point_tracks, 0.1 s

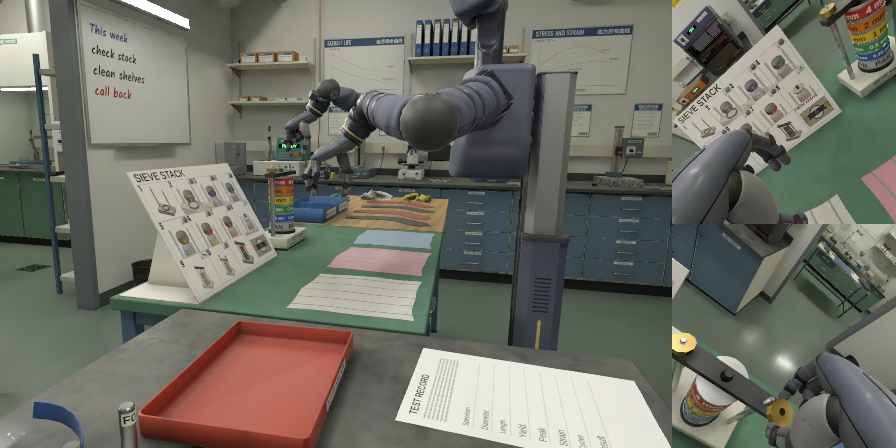R -128 -237 1505, 0 99 17, -96 -5 26, 15, tips 15 26 124, 15 66 125, 6 45 63, -10 43 56, -22 42 51. L -16 -80 1105, -1 98 18, 97 6 -25, 55, tips 15 -12 124, 24 -82 126, 6 -82 125, -10 -41 66, -22 -39 59. Base. Camera 1150, 1 -98 -18
0: (295.5, 113.2, 1.485)
1: (301.0, 150.7, 1.501)
2: (290.9, 150.7, 1.510)
3: (0.015, 0.026, 0.124)
4: (0.015, 0.066, 0.125)
5: (0.006, 0.045, 0.063)
6: (-0.010, 0.043, 0.056)
7: (-0.022, 0.042, 0.051)
10: (328.6, 139.2, 1.084)
11: (343.4, 190.4, 1.096)
12: (313.3, 189.3, 1.115)
13: (0.015, -0.012, 0.124)
14: (0.024, -0.082, 0.126)
15: (0.006, -0.082, 0.125)
16: (-0.010, -0.041, 0.066)
17: (-0.022, -0.039, 0.059)
base: (0.000, 0.000, 0.000)

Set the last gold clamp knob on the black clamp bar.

0: (289.6, 114.5, 1.490)
1: (292.8, 151.9, 1.508)
2: (287.0, 151.8, 1.513)
3: (0.016, 0.039, 0.120)
4: (0.017, 0.053, 0.122)
7: (-0.021, 0.042, 0.052)
10: (328.7, 139.2, 1.084)
11: (343.5, 190.4, 1.096)
12: (313.4, 189.2, 1.115)
13: (0.016, -0.012, 0.124)
17: (-0.021, -0.039, 0.059)
